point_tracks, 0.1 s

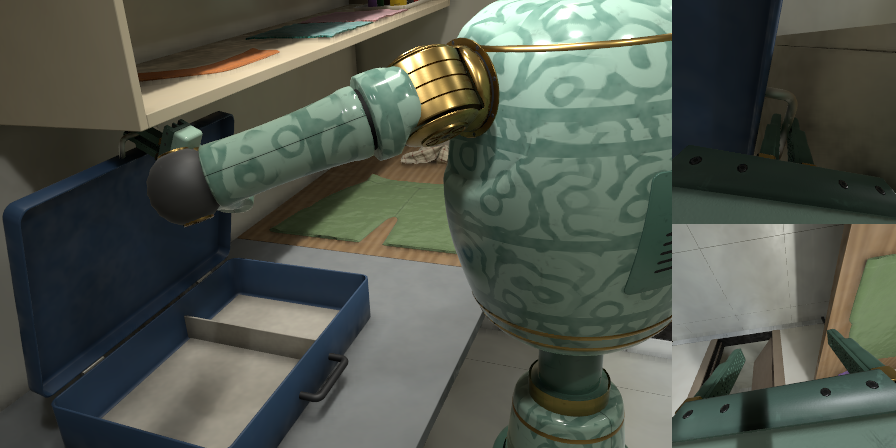R 544 -72 1488, 22 67 71, -94 -6 35, 110. L -349 -161 1123, -85 -49 21, 32 -78 -55, 10. Base. Camera 748, -9 -92 -39
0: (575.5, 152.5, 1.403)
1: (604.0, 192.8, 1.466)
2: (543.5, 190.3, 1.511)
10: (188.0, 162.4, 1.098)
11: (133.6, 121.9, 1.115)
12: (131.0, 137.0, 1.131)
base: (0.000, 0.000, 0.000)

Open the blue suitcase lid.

0: (574.6, 152.5, 1.404)
1: (603.2, 192.8, 1.467)
2: (542.7, 190.4, 1.512)
10: (185.6, 166.2, 1.105)
11: (131.2, 127.5, 1.123)
12: (129.2, 141.0, 1.138)
